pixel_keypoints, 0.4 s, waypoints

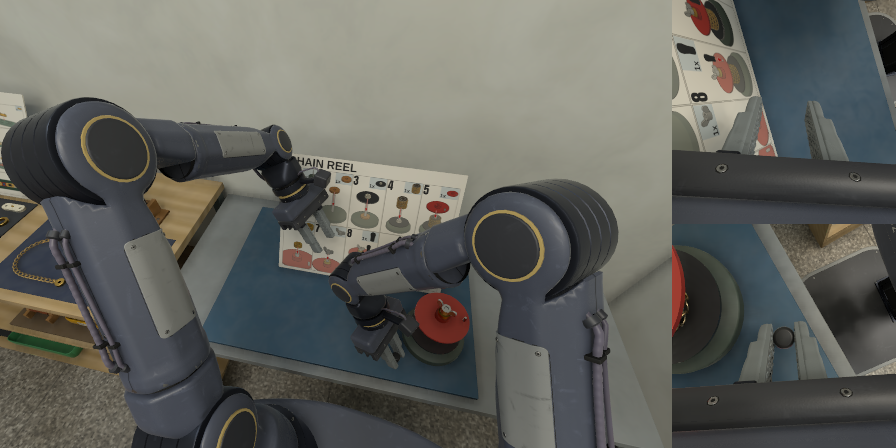R 120 269 647, 40 80 46, -60 60 -53, 17. L -29 34 687, 43 77 47, -53 63 -56, 38. Base. Camera 728, 0 -66 -75

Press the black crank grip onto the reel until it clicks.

R592624349613667381613683389 L459454499 B500500500
